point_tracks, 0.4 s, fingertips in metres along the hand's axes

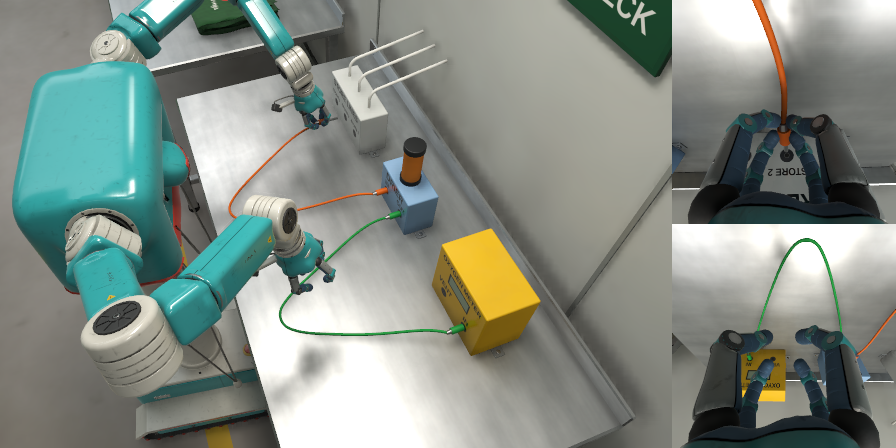R -42 95 1030, 29 49 82, 38 -85 37, 38, tips 0 -25 123, 26 0 123, 0 26 123, -26 0 123. L -50 -286 1514, 26 50 82, -86 -27 43, 13, tips 0 11 123, 13 0 122, 0 -15 123, -16 0 122. Base. Camera 1107, -1 -59 -80
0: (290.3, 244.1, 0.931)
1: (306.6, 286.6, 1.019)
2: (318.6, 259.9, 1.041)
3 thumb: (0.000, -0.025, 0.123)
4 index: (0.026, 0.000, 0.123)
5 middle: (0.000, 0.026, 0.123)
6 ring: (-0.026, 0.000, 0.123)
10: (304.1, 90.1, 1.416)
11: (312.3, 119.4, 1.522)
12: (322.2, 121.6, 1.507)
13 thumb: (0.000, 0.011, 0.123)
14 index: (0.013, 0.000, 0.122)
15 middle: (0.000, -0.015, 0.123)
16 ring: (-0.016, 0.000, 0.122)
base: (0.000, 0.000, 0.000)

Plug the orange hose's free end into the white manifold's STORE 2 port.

0: (290.3, 244.2, 0.931)
1: (306.7, 286.7, 1.019)
2: (318.7, 259.9, 1.041)
10: (305.1, 90.6, 1.418)
11: (315.8, 119.8, 1.521)
12: (321.8, 121.2, 1.513)
13 thumb: (0.000, 0.002, 0.118)
14 index: (0.003, 0.000, 0.117)
15 middle: (0.000, -0.002, 0.116)
16 ring: (-0.005, 0.000, 0.117)
